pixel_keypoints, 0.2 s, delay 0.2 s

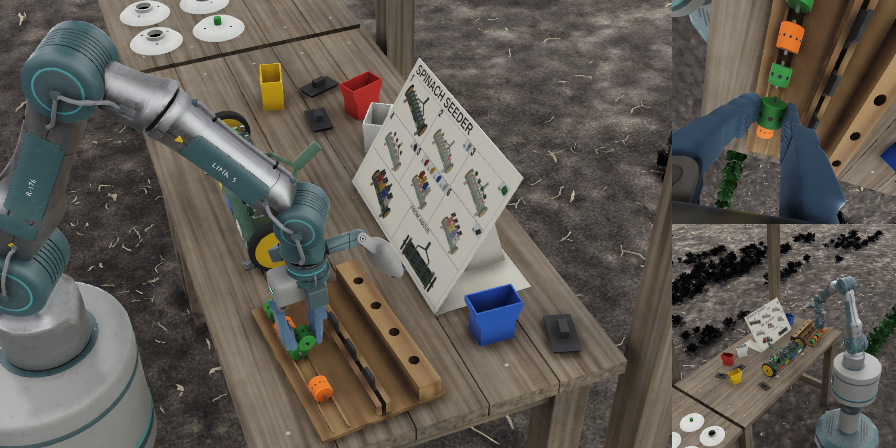R -39 178 1510, 4 76 65, 91 -29 29, 30. Base. Camera 1196, -5 -76 -64

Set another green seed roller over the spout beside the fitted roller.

R460497531448584528472574528 B500500500
